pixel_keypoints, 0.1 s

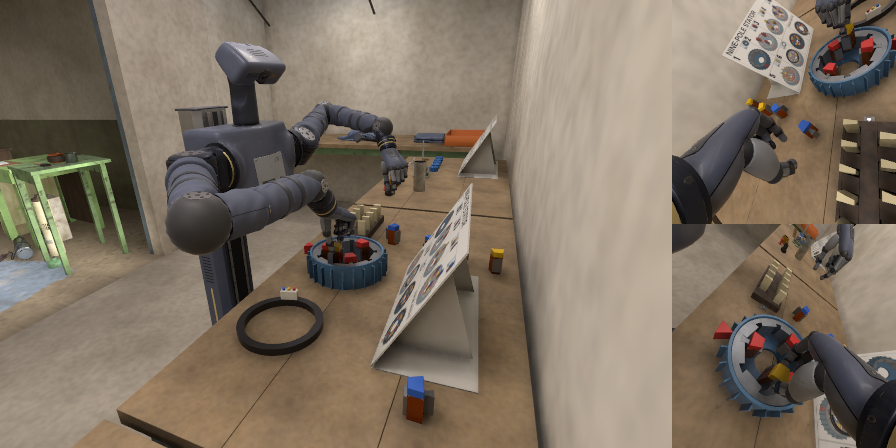R -1 56 960, 5 92 38, 55 -35 76, 10, tips 15 30 124, 16 65 125, 6 45 62, -10 42 56, -22 42 51. L 188 -121 1230, 4 93 35, -28 -33 90, 18, tips 15 -24 124, 15 -70 125, 7 -43 74, -10 -40 66, -21 -39 59. Base. Camera 505, -4 -93 -36

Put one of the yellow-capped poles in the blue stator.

R496468501497533505501528497t502521493i503480493m500499501r500500500l500500500 L555394497552444500558449493t500500500i500500500m500500500r500500499l500500499 B500500500
